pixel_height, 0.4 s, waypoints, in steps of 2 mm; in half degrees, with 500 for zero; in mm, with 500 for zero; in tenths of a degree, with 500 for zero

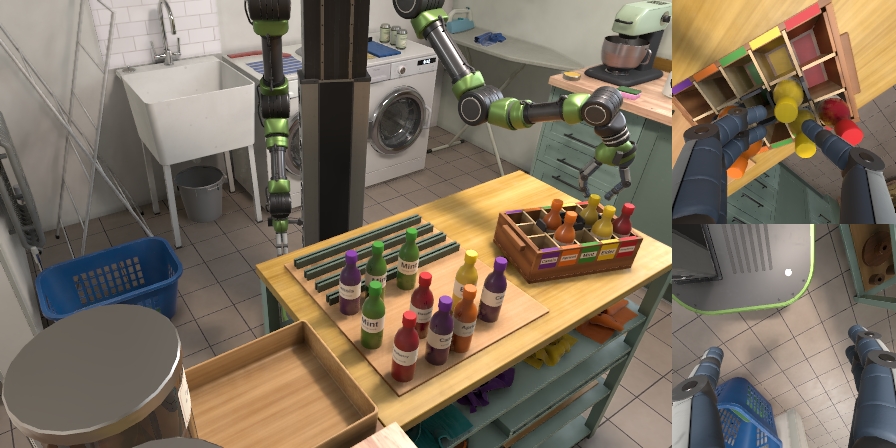R -188 1157 1549, 1 100 -9, 15 -9 -98, 126, tips 0 -75 146, 12 74 147, -12 74 147. L 697 671 1159, -7 100 1, 95 7 -29, 36, tips 0 27 145, 12 -26 146, -12 -25 147. Base. Camera 1731, 1 56 83, 100 -1 0

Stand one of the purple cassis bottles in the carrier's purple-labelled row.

R281248287i500500500m500500500 L566206539485511504501t500501500i500499500m500500500 B500500500
